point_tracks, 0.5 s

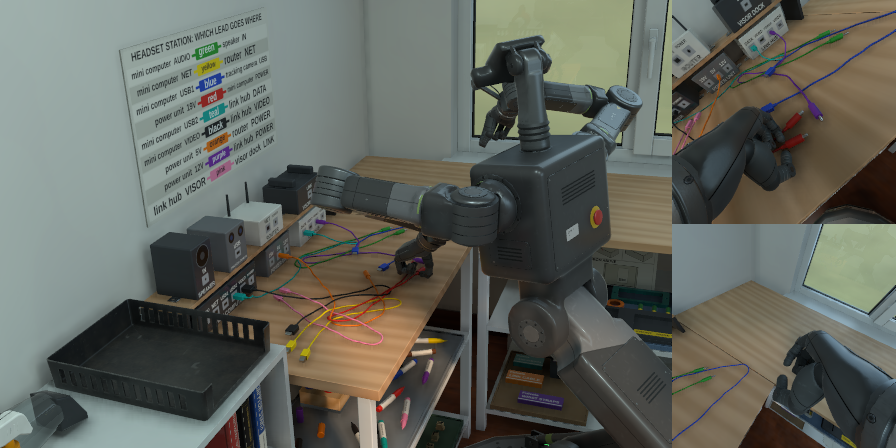R 395 -214 2148, -35 83 43, 20 -38 90, 6, tips 17 32 107, 18 62 108, 7 43 74, -10 40 66, -21 39 60. L 209 136 2031, 15 86 50, 80 19 -57, 6, tips 18 -32 107, 18 -62 108, 6 -44 74, -10 -40 66, -21 -39 59. Base. Camera 907, -6 -92 -38
0: (499.0, 105.1, 2.096)
1: (479.6, 146.0, 2.136)
2: (480.0, 143.2, 2.160)
3: (0.017, 0.032, 0.107)
4: (0.018, 0.062, 0.108)
5: (0.007, 0.043, 0.074)
6: (-0.010, 0.040, 0.066)
7: (-0.021, 0.039, 0.060)
10: (410.9, 236.4, 1.972)
11: (420.2, 276.9, 2.024)
12: (411.4, 274.6, 2.039)
13: (0.018, -0.032, 0.107)
14: (0.018, -0.062, 0.108)
15: (0.006, -0.044, 0.074)
16: (-0.010, -0.040, 0.066)
17: (-0.021, -0.039, 0.059)
base: (0.000, 0.000, 0.000)

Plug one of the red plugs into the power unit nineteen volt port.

0: (499.0, 105.1, 2.096)
1: (479.6, 146.0, 2.136)
2: (480.0, 143.1, 2.160)
3: (0.018, 0.031, 0.106)
10: (410.7, 237.5, 1.973)
11: (419.1, 277.7, 2.027)
12: (412.2, 275.9, 2.039)
13: (0.018, -0.037, 0.106)
14: (0.019, -0.057, 0.108)
17: (-0.021, -0.039, 0.060)
